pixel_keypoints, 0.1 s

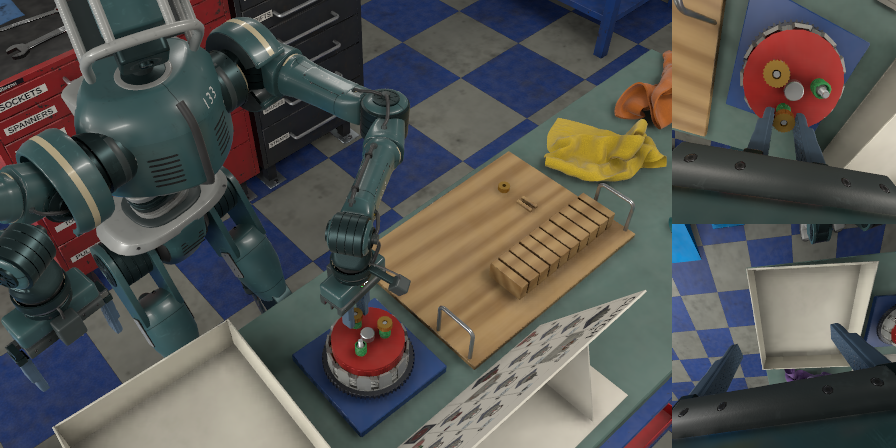R -354 175 1005, 6 66 75, 68 -57 46, 110. L 33 154 1256, 6 66 75, -67 58 -46, 25. Base. Camera 2032, -6 -66 -74

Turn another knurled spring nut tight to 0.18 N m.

R213612501 L516568500508638505529626495 B500500500
